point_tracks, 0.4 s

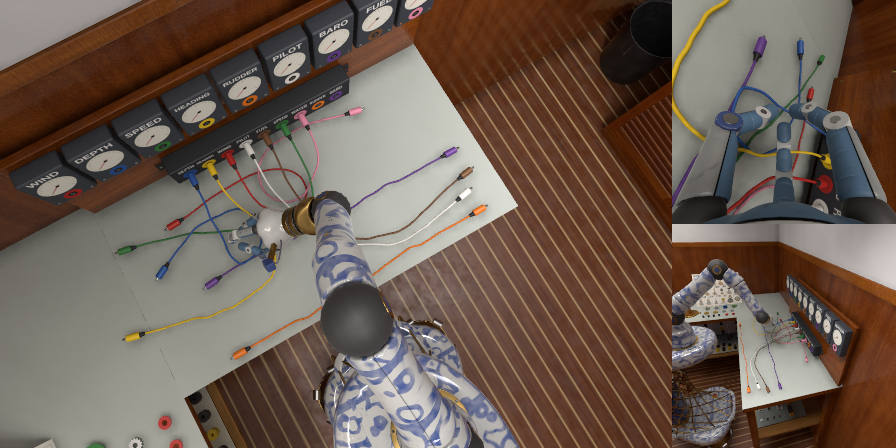R -207 33 1105, -79 23 57, -44 -85 -27, 16, tips 0 -16 147, 14 7 147, -14 8 146. Base. Camera 2018, 0 -18 -98
0: (279.6, 225.4, 1.037)
1: (243.1, 245.0, 1.110)
2: (235.0, 231.1, 1.100)
3: (0.000, -0.016, 0.147)
4: (0.014, 0.007, 0.147)
5: (-0.014, 0.008, 0.146)
base: (0.000, 0.000, 0.000)

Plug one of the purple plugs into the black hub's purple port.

0: (270.7, 228.8, 1.060)
1: (241.0, 259.9, 1.127)
2: (229.2, 249.0, 1.117)
